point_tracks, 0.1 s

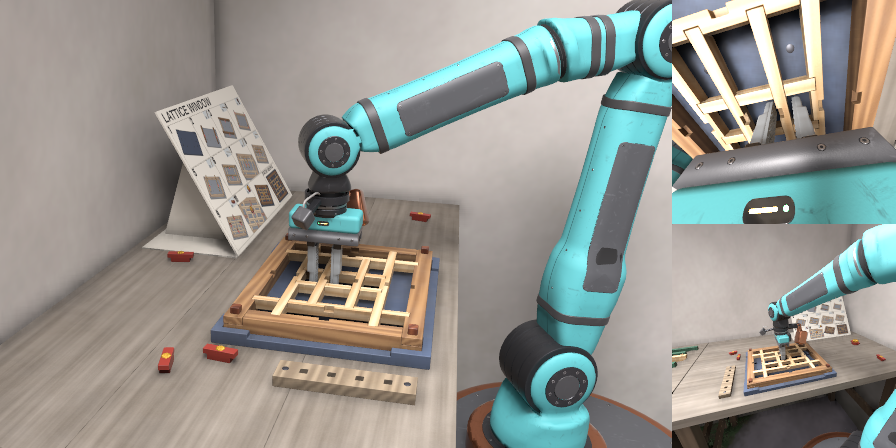R -20 92 1068, -4 94 33, -98 -9 16, 23. Camera 1264, 4 -95 -32
0: (325.4, 209.5, 1.029)
1: (336.1, 281.1, 1.064)
2: (310.0, 278.3, 1.071)

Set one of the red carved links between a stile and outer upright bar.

0: (325.7, 207.2, 1.027)
1: (336.5, 279.0, 1.063)
2: (310.3, 276.2, 1.070)
